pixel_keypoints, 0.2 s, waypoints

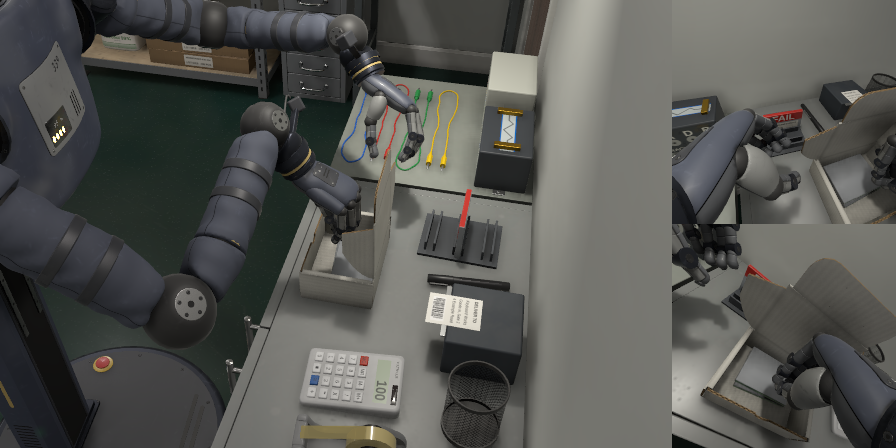R 2 2 1172, 1 72 70, 97 15 -17, 0, tips 14 44 123, 21 51 125, 4 49 124, -12 51 121, -28 53 110. L 93 -125 1239, -14 99 8, -97 -15 17, 34, tips 15 -22 124, 21 -71 125, 4 -71 125, -13 -71 121, -27 -74 109. Camera 883, 0 -74 -67

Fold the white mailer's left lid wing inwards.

R515447515502523515513528516t502514494i499490496m500497498r500500500l500501500 L583298505556396493590403492t500500500i500500500m500499500r500500500l500500500
